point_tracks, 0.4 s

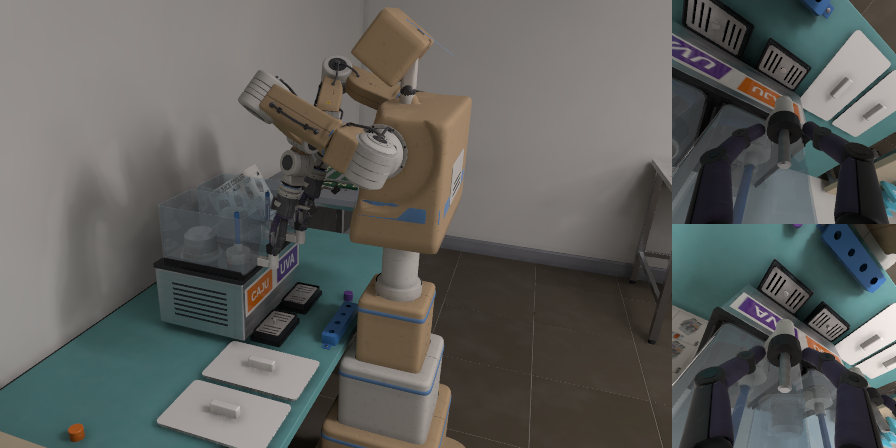R -105 -3 1625, -30 91 29, 26 37 -89, 41, tips 0 -30 146, 0 28 146. L -167 59 1464, -29 91 29, 26 37 -89, 43, tips 0 30 146, 0 -30 147. Base. Camera 868, 3 -93 -37
0: (311.2, 184.6, 1.590)
1: (297.8, 218.2, 1.653)
2: (301.9, 225.7, 1.598)
3: (0.000, -0.030, 0.146)
4: (0.000, 0.028, 0.146)
10: (284.5, 203.8, 1.429)
11: (274.8, 249.7, 1.436)
12: (271.1, 240.3, 1.492)
13: (0.000, 0.030, 0.146)
14: (0.000, -0.030, 0.147)
base: (0.000, 0.000, 0.000)

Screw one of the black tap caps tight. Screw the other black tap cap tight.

0: (310.9, 184.1, 1.595)
1: (296.3, 218.3, 1.652)
2: (303.5, 225.7, 1.598)
3: (0.000, -0.031, 0.146)
4: (0.000, 0.029, 0.146)
10: (284.2, 203.5, 1.432)
11: (276.5, 249.8, 1.437)
12: (269.4, 240.6, 1.490)
13: (0.000, 0.029, 0.146)
14: (0.000, -0.029, 0.147)
